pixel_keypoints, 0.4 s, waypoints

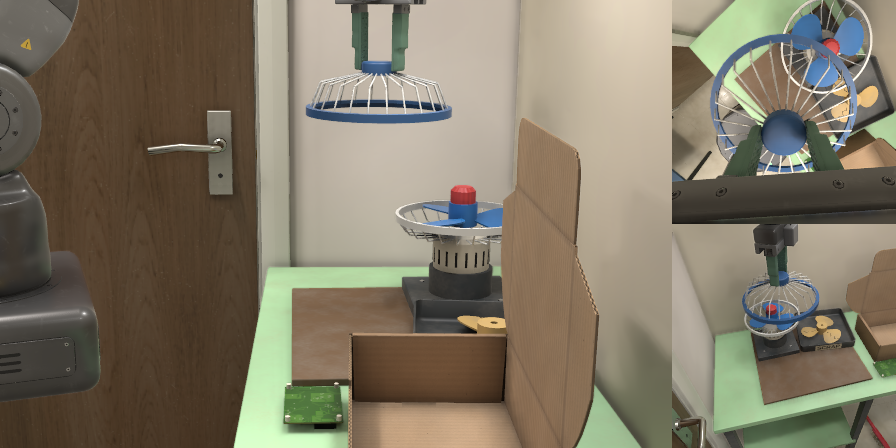R 58 -215 1211, 0 97 23, 86 12 -50, 44. Camera 416, 0 -97 -23

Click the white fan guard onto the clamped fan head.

R608152516585287509625289522
